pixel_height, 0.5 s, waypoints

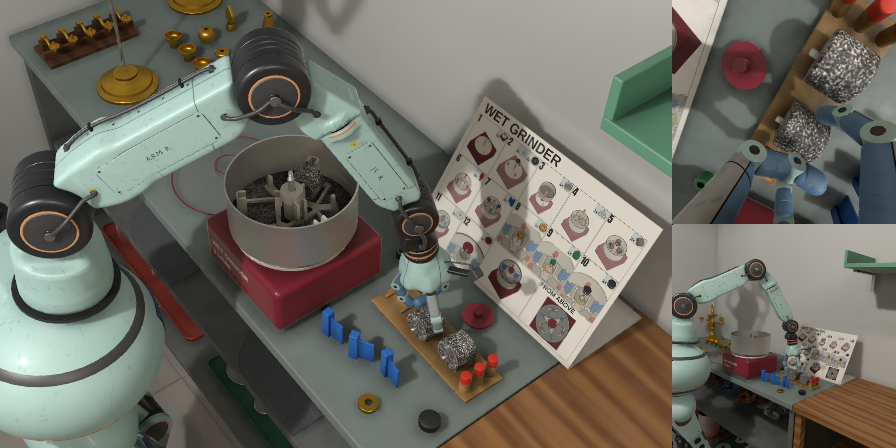R 171 1303 1034, 20 98 -1, -80 16 -58, 61, tips 0 28 103, 38 22 146, -38 22 147. Base. Camera 1365, 0 73 69, 100 0 0

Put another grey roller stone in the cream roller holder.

R433312045500500500500t500500500i500500500m500500500
